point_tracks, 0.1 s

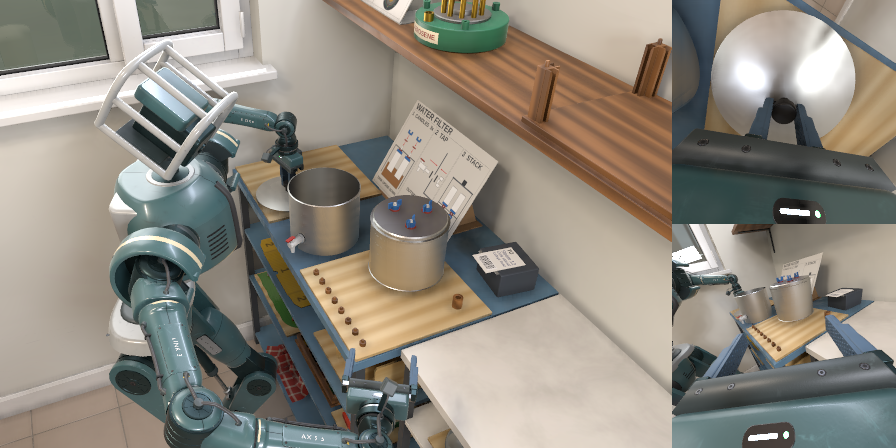R 91 264 1221, 15 -58 80, 99 9 -12, 109. L -150 -125 1964, -1 80 60, -59 -49 64, 30. Base. Camera 1108, 0 -81 -59
0: (375.6, 408.9, 1.126)
1: (348.9, 354.7, 1.229)
2: (414.8, 362.5, 1.214)
10: (286.0, 149.9, 1.892)
11: (283.0, 179.7, 1.980)
12: (291.7, 186.8, 1.948)
base: (0.000, 0.000, 0.000)

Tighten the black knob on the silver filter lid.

0: (376.4, 406.7, 1.130)
1: (349.6, 352.9, 1.234)
2: (415.3, 360.6, 1.219)
10: (286.0, 150.6, 1.894)
11: (283.9, 181.0, 1.978)
12: (290.8, 186.8, 1.952)
